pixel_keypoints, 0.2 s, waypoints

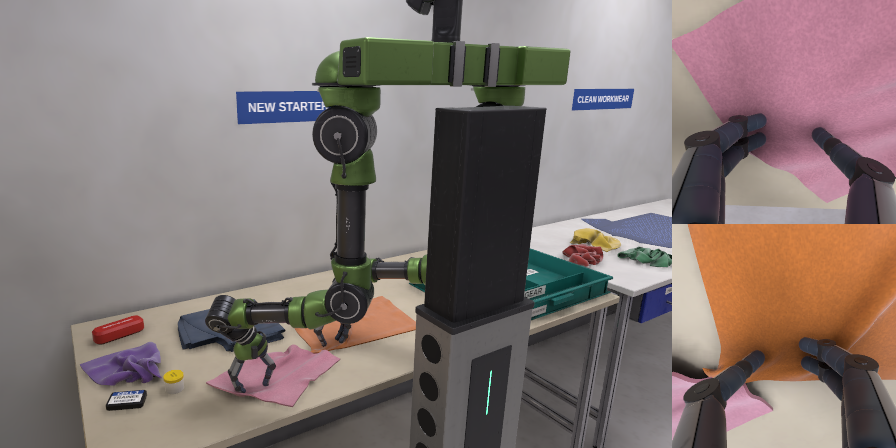R -12 372 1574, -1 96 28, 86 -14 49, 38, tips 0 -30 146, 12 25 147, -12 26 146. L -231 439 1341, -3 96 27, 90 -9 42, 50, tips 0 40 146, 12 -27 146, -12 -27 146. Base. Camera 815, 0 -96 -28

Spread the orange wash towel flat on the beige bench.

R496622501488677500505668503t500504499i500502501m500507501 L414682499423737496403743500t500491500i500498501m500498501 B500500500
